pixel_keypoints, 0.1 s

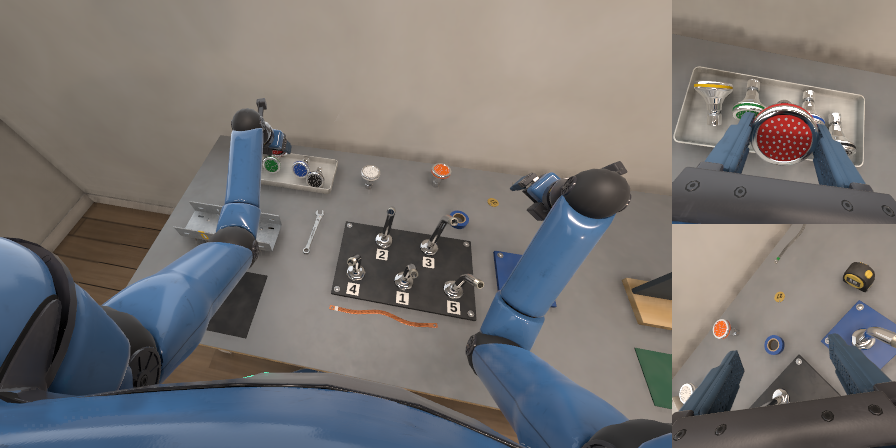R 448 -50 646, 27 -2 96, 66 73 -17, 94. L -188 -246 921, 11 -2 99, 98 17 -11, 64. Base. Camera 798, 0 -55 -84

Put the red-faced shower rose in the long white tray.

R722460499 L427374514451390513430386512 B500500500
